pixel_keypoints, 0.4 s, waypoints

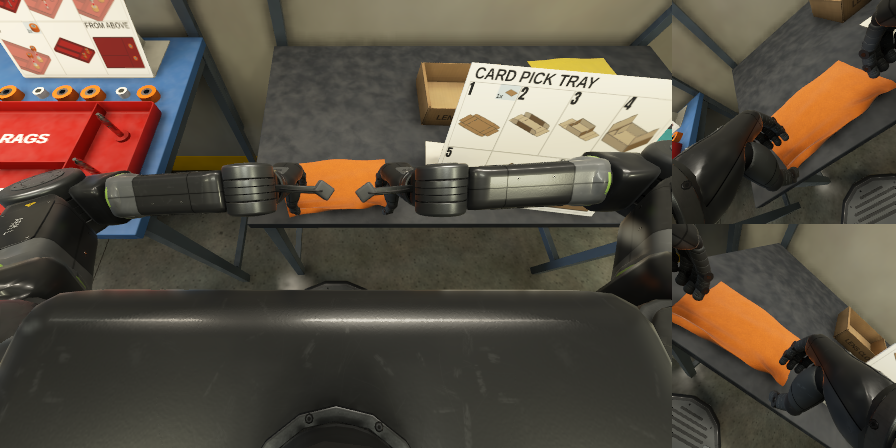R 110 -57 563, -6 43 90, -10 -90 43, 44, tips 15 18 124, 21 76 125, 4 77 125, -13 77 121, -28 79 110. L -86 -57 563, 7 44 90, -7 90 -43, 44, tips 15 -18 124, 21 -76 125, 4 -76 125, -13 -77 122, -28 -79 109. Base. Head 0 66. Camera 573, 0 -39 -92

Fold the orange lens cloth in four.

R562404485550476486544437491t500501500i500500500m500500500r500498500l500500500 L448404484459476485464437490t500498500i500500500m500500500r500501500l500500500 B500500500 E501498
